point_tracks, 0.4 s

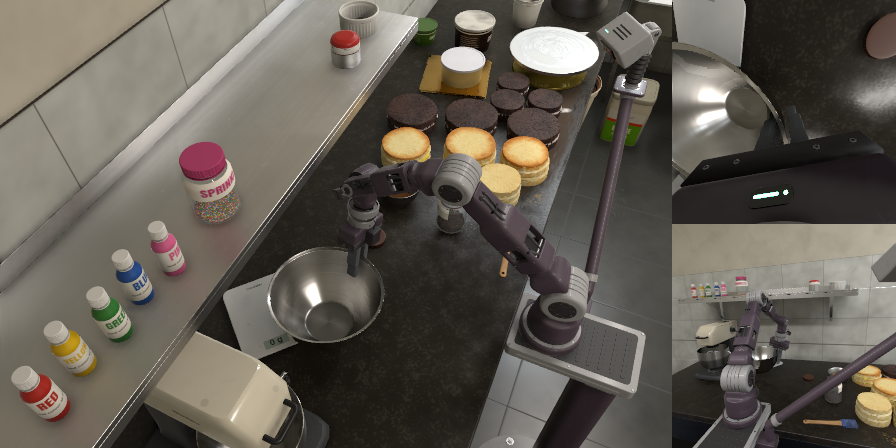R 47 105 1351, -7 79 61, 60 -46 66, 16. Camera 2071, -6 -66 -75
0: (359.6, 227.7, 1.278)
1: (350.4, 271.0, 1.339)
2: (359.2, 263.3, 1.363)

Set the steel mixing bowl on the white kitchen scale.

0: (320.4, 226.0, 1.292)
1: (311.4, 264.9, 1.363)
2: (318.1, 261.9, 1.374)
